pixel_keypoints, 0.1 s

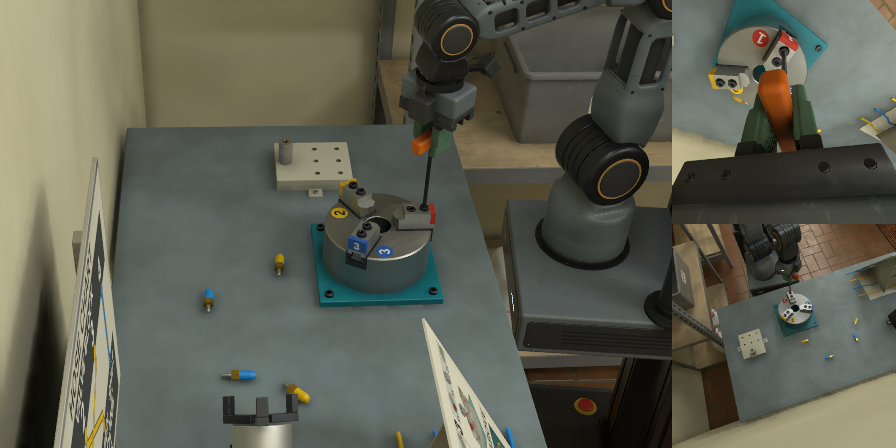R 141 -121 1637, -5 78 63, 76 43 -48, 17. Base. Camera 1162, 5 -78 -63

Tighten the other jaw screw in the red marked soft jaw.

R604267499588370495602375503 B500500500
